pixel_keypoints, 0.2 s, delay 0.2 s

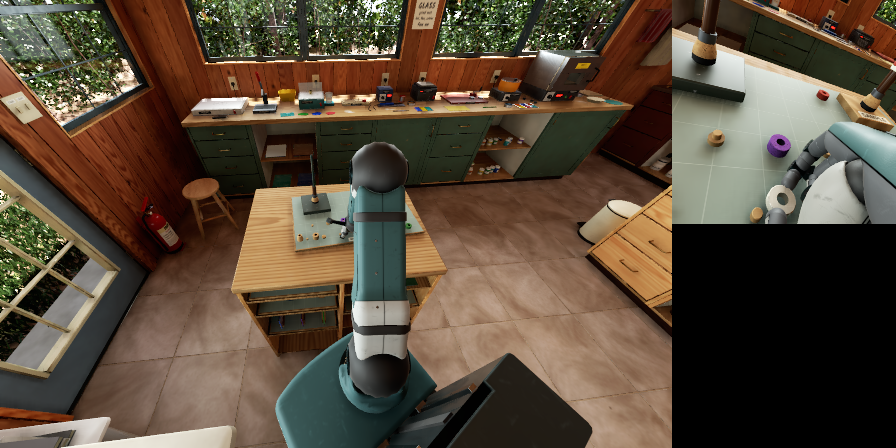R 36 35 963, -28 60 75, 34 -67 66, 11, tips 17 27 106, 18 63 108, 7 44 66. Base. Camera 723, 0 -70 -71

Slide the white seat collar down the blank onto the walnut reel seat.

R513460479502491485504487476t500501499i501496498m500500500 B500500500
